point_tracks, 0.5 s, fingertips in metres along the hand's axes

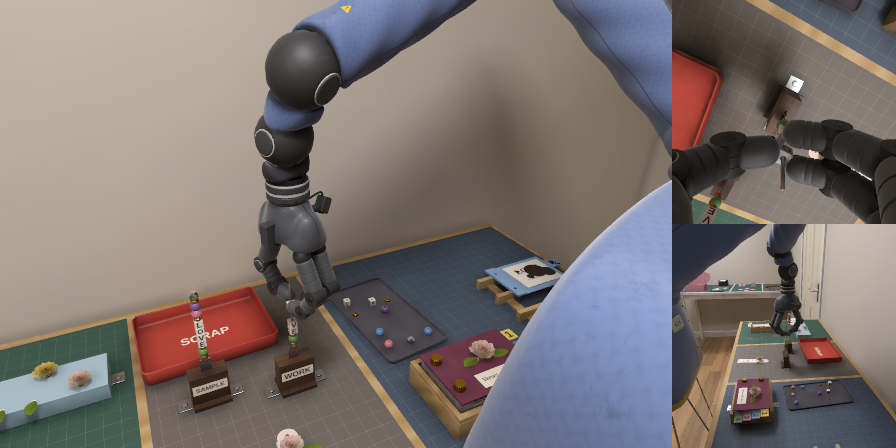R -63 122 745, 2 89 45, 75 29 -60, 3, tips 0 -15 159, 15 9 159, -15 13 161. Camera 609, -1 -89 -46
0: (289.7, 233.4, 0.691)
1: (289.0, 299.4, 0.752)
2: (299.4, 305.1, 0.738)
3 thumb: (0.000, -0.015, 0.159)
4 index: (0.015, 0.009, 0.159)
5 middle: (-0.015, 0.013, 0.161)

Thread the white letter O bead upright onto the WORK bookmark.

0: (290.8, 244.6, 0.700)
1: (289.7, 308.8, 0.761)
2: (300.3, 314.9, 0.746)
3 thumb: (0.000, -0.016, 0.159)
5 middle: (-0.015, 0.014, 0.161)
